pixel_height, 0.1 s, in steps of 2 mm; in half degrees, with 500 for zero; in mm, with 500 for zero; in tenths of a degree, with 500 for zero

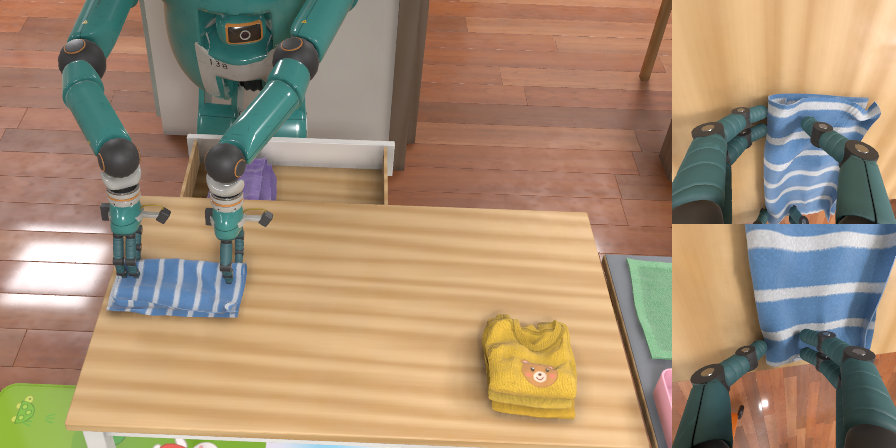R -372 1191 1162, -1 99 -15, -3 -15 -99, 36, tips 0 -28 146, 12 25 147, -12 25 147. L -181 1192 1155, -1 99 -14, -5 -14 -99, 36, tips 0 28 145, 12 -25 147, -12 -26 147. Base. Camera 1993, 1 68 73, 100 -2 0

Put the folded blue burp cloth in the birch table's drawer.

R132264399499500500490t500506500i500494500m500494500 L230269399498500500492t500496500i500505500m500505500
